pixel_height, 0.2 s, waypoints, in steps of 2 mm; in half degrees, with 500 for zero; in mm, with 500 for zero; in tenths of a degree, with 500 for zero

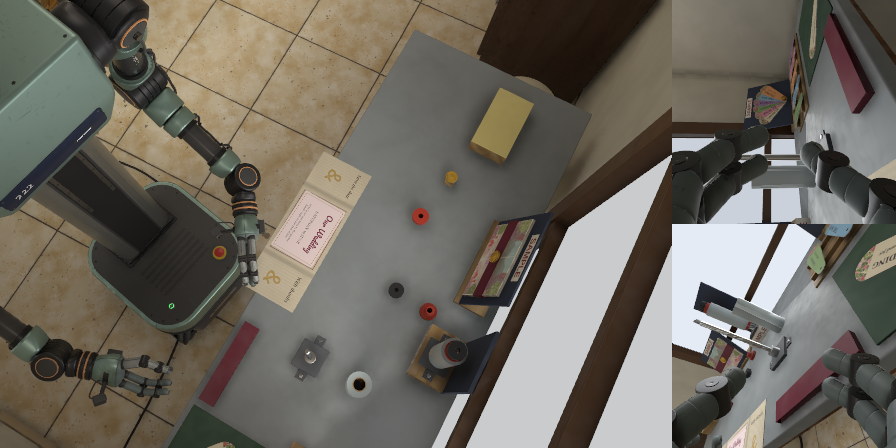R -368 1321 36, 97 21 -16, -26 85 -47, 55, tips 0 -37 146, 12 35 147, -12 35 147. L -185 1317 258, 12 9 -99, -1 100 9, 22, tips 0 20 146, 12 -19 147, -12 -19 147. Base. Camera 2189, 1 96 28, 100 -1 0

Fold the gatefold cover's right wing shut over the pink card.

R163377434500500500499t500500500i500500500m500500500 L250277436500500500500t500500500i500500500m500500500 B470552527
